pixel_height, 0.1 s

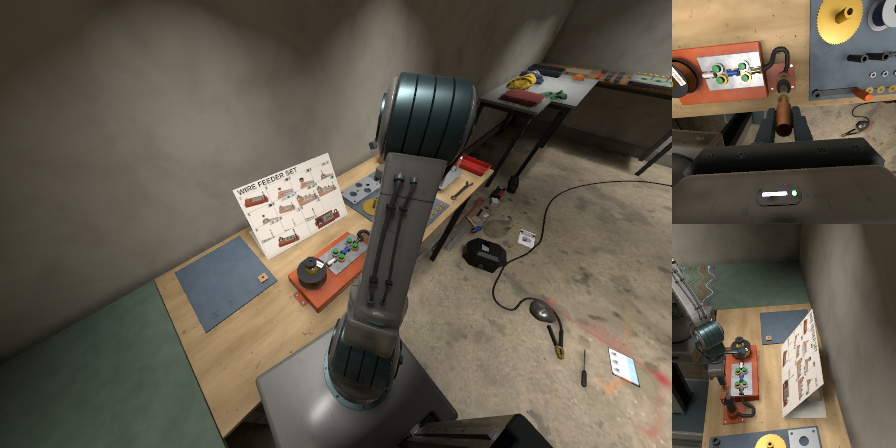R 172 485 586, 0 100 0, 73 0 68, 22. Base. Camera 765, 0 73 68, 100 0 0

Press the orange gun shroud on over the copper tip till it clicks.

R386195274500500500487 B500500500
